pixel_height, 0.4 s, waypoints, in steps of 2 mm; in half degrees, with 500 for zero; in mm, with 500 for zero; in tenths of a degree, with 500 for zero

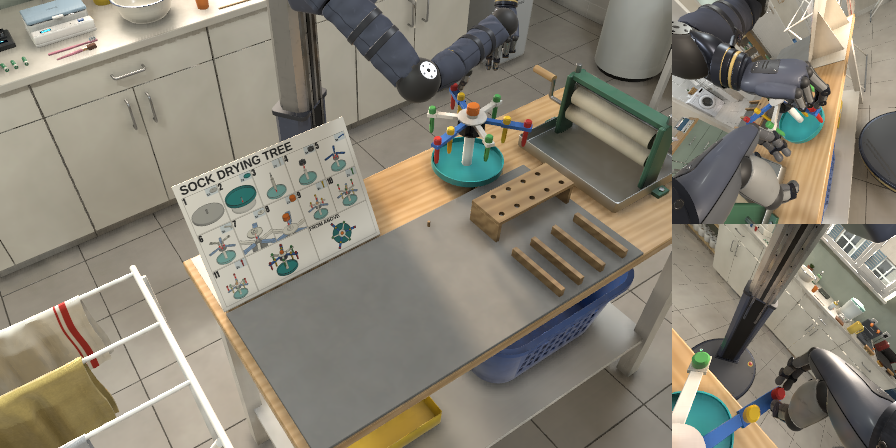R 265 938 1449, -1 100 0, -73 -1 68, 20, tips 16 28 124, 24 63 125, 7 63 125, -10 43 56, -22 42 50. L 376 922 1525, 0 100 0, 22 0 98, 35, tips 15 -22 124, 23 -72 125, 6 -72 125, -10 -40 66, -21 -39 60. Base. Camera 1984, -4 71 71, 100 5 0

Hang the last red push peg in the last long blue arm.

R454081543500521500539t500482500i500521500m500521500r500498507l501498506 Lt500500500i500500500m500500500r500500500l500500500 B500500500
